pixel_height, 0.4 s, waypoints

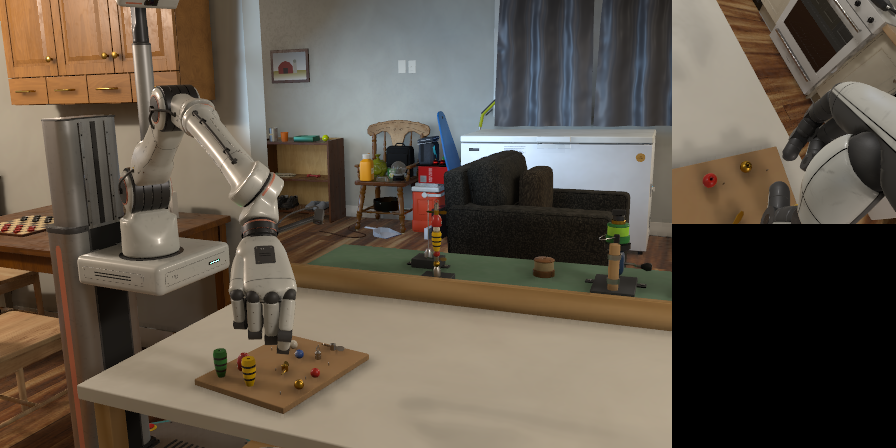R -112 451 1101, -1 100 2, 17 2 -99, 16, tips 24 39 154, 25 90 157, 9 62 105, -14 57 94, -30 55 84. Base. Camera 535, -1 21 98, 100 3 0

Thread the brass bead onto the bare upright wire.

R290373043499505499497t501503499i500501500m500500501r500501500l500500500 B500500500
